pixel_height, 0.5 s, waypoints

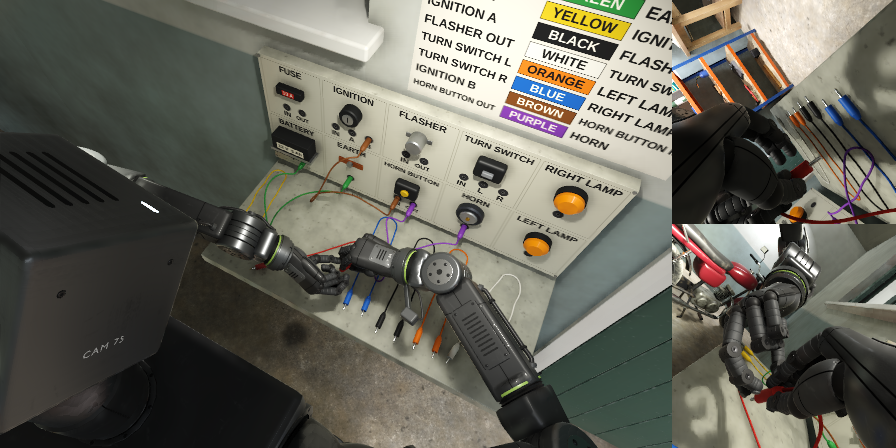R 20 744 383, -40 86 30, -80 -49 34, 3, tips 11 30 106, 21 46 106, 5 46 106, -8 34 48, -18 34 44. L 2 754 378, 81 40 42, -32 -30 90, 22, tips 13 -22 104, 20 -57 106, 5 -56 105, -9 -34 55, -19 -33 49. Base. Camera 868, -1 84 54, 100 1 0

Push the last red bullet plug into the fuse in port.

R350265126500500499497t502514496i498493497m499493496r500500500l500500500 L303261114485488511500t500500500i500500500m500500500r500500500l500500500 B500500500
